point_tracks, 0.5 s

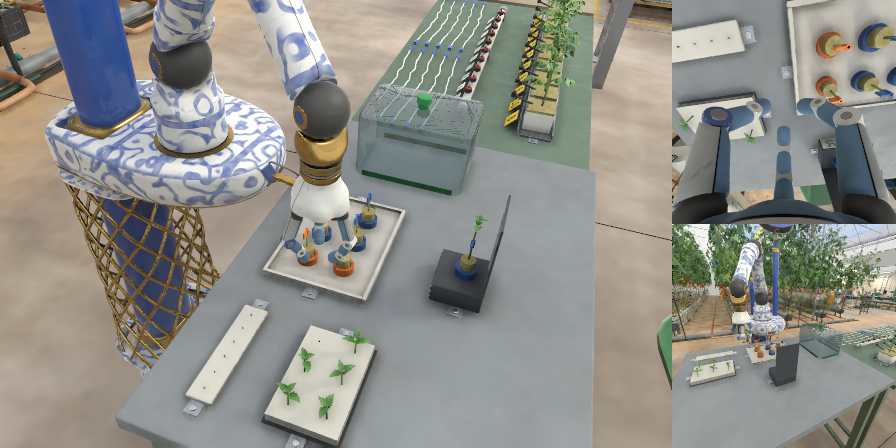R -27 40 865, -4 74 67, 85 -32 41, 35, tips 0 -26 147, 22 13 147, -22 12 146. Base. Camera 719, 3 -76 -65
0: (319.3, 188.9, 0.785)
1: (302.9, 253.6, 0.853)
2: (332.6, 242.0, 0.876)
3: (0.000, -0.026, 0.147)
4: (0.022, 0.013, 0.147)
5: (-0.022, 0.012, 0.146)
base: (0.000, 0.000, 0.000)

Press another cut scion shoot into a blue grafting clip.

0: (306.6, 256.5, 0.712)
1: (295.7, 327.5, 0.772)
2: (317.3, 303.5, 0.807)
3: (0.000, -0.025, 0.147)
4: (0.022, 0.012, 0.147)
5: (-0.021, 0.012, 0.146)
